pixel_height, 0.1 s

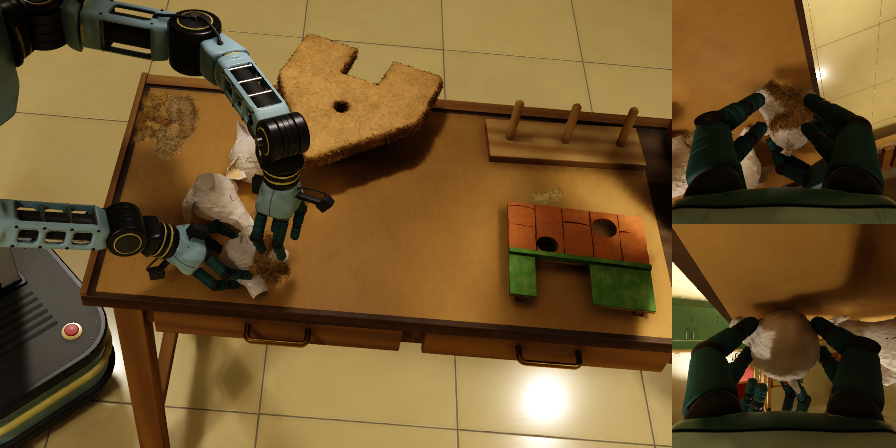R -89 1305 1020, 78 59 20, -25 0 97, 53, tips 19 -34 131, 19 35 131, -19 44 131, -19 -42 131. L -14 1239 1020, 0 99 -12, -38 -12 -92, 39, tips 18 28 131, 19 -27 131, -19 -28 131, -19 28 131. Camera 1342, 5 76 65, 100 -7 0

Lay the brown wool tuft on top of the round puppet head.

R234261036500500500484t500503499i500496500m500494500r500506500 L277240103491521502501t500500501i500500500m500500500r500500500
